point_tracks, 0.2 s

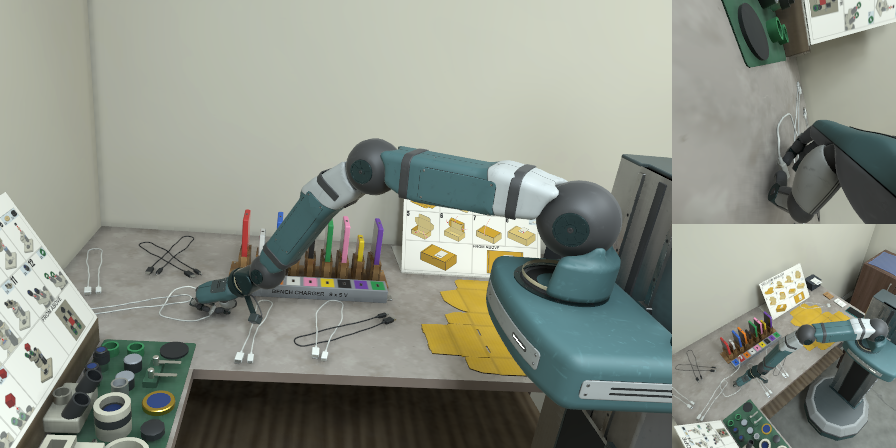R -293 207 1336, -17 55 82, -98 -17 -9, 3, tips 18 34 107, 18 60 108, 7 44 74. Base. Camera 707, 10 -93 -37
0: (211.6, 286.8, 1.238)
1: (216.7, 310.6, 1.337)
2: (207.1, 309.1, 1.335)
3: (0.018, 0.034, 0.107)
4: (0.018, 0.060, 0.108)
5: (0.007, 0.044, 0.074)
base: (0.000, 0.000, 0.000)

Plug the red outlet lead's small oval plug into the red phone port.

0: (209.4, 286.7, 1.237)
1: (216.7, 310.5, 1.337)
2: (205.5, 309.3, 1.334)
3: (0.018, 0.031, 0.107)
4: (0.017, 0.063, 0.109)
5: (0.006, 0.044, 0.074)
